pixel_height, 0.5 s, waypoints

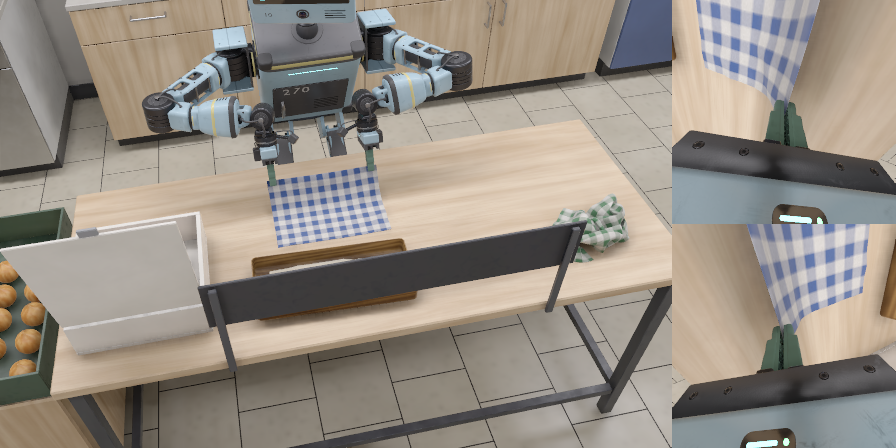R -241 1307 1474, 7 94 -35, 17 -35 -92, 2. L 65 1308 1534, 8 93 -35, -18 36 92, 3. Base. Camera 1386, -2 71 70, 100 3 0

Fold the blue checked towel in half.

R272182044502500500499 L367167043502500501502 B500500500
